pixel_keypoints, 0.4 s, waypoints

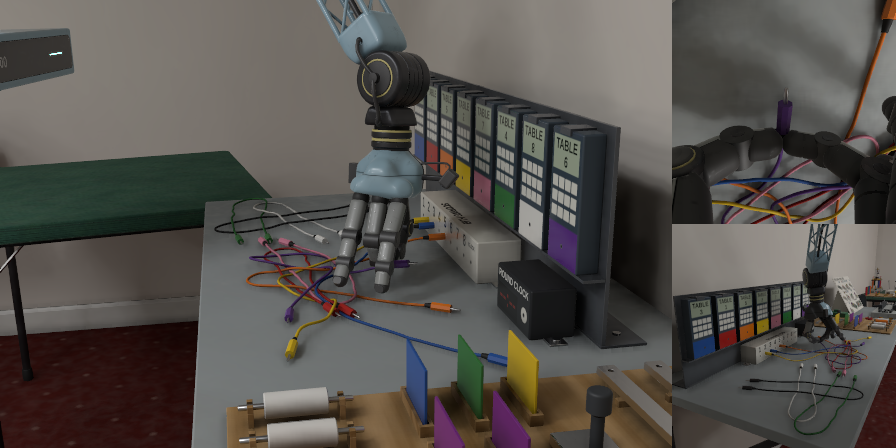R 77 62 1199, -3 99 16, -42 13 -90, 0, tips 0 -13 157, 30 96 176, 0 8 160, -30 103 173. Base. Camera 411, -3 -96 -27

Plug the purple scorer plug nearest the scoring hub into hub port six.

R550464504549579504545583504t500502498i500500500m500497498r500503499 B500500500
